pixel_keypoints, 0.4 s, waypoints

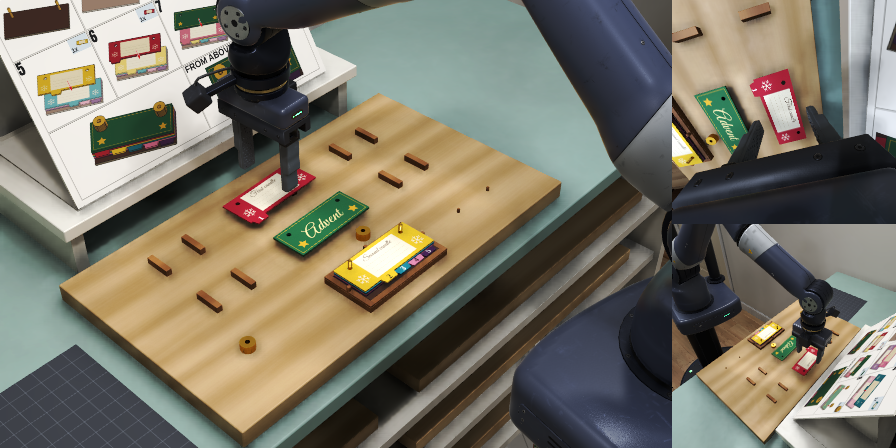R -86 -69 1290, 2 76 65, -76 -41 51, 64. Camera 843, -2 -77 -64

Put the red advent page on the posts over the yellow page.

R426325513456461513409423512
